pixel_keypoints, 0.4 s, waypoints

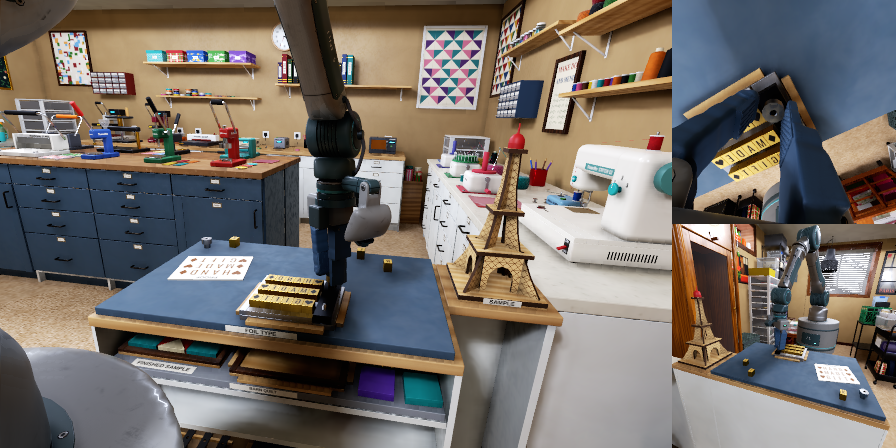R 1 96 621, 1 97 25, 58 19 -79, 30. Base. Camera 340, 3 -95 -30

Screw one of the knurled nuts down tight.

R499481504497574484504579524 B500500500
